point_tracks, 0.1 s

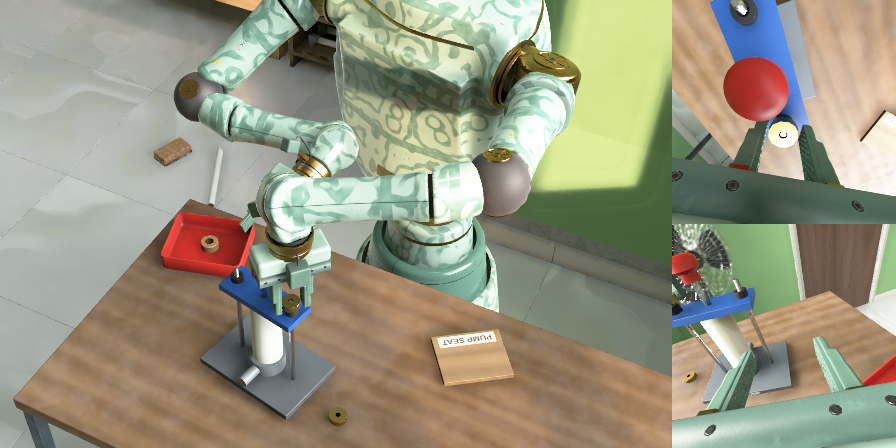R -124 16 1740, -59 74 -32, -79 -44 44, 64. L -68 118 1566, -1 71 70, 93 -25 27, 35. Base. Camera 1394, 1 -71 -70
0: (304.0, 180.4, 1.778)
1: (280.6, 243.3, 1.721)
2: (243.1, 221.4, 1.758)
10: (288.8, 245.4, 1.482)
11: (307.0, 295.7, 1.573)
12: (273.3, 305.3, 1.558)
base: (0.000, 0.000, 0.000)

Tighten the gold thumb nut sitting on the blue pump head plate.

0: (304.0, 180.5, 1.778)
1: (280.6, 243.3, 1.721)
2: (243.1, 221.5, 1.758)
10: (288.6, 245.2, 1.481)
11: (302.0, 290.2, 1.580)
12: (277.5, 310.3, 1.551)
